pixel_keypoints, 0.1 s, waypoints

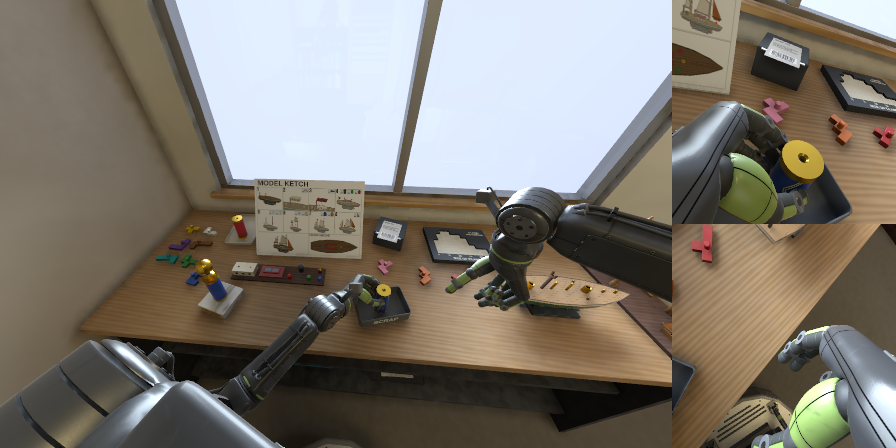R 279 148 480, -47 69 55, 88 34 32, 75, tips 15 2 124, 24 92 126, 6 92 125, -10 40 66, -21 40 60. L 132 213 682, 83 41 39, 5 64 -77, 33, tips 16 -22 124, 21 -71 126, 4 -69 125, -12 -64 121, -28 -66 109. Base. Head 27 39. Camera 679, 0 -77 -64

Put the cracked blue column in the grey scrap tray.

R680552500612594499645610503t500499500i500500500m500500500r500500500l500500500 L511584503543612509541595493t500498500i500502500r500500500l500499500 B500500500 E499500
